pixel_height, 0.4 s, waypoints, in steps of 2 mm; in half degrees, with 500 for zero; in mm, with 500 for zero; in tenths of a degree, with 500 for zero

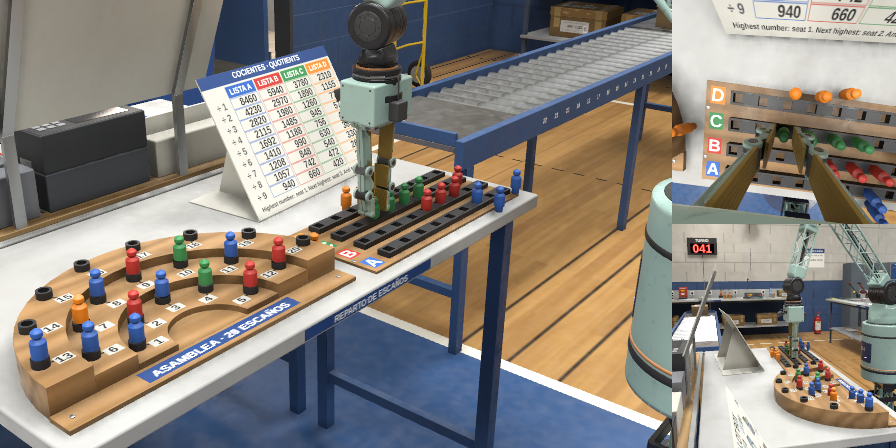R 75 595 1534, 0 100 0, 64 0 77, 34. Base. Camera 1487, 0 39 92, 100 0 0

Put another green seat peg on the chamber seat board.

R373199446500500500481 B500500500
